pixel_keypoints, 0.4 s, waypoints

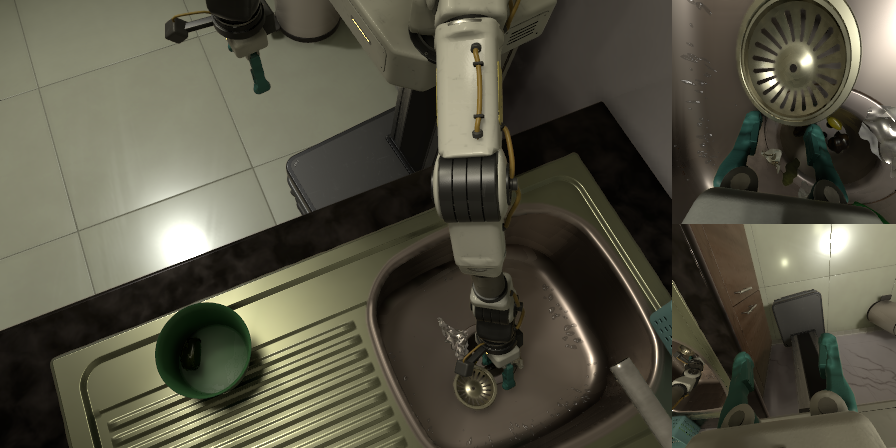R -130 -237 870, -1 38 93, -49 -81 33, 72. L 303 272 1097, 21 73 65, -39 -54 74, 47. Camera 1780, 1 -38 -92

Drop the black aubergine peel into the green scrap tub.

R400173500426294500399228500 L660662498
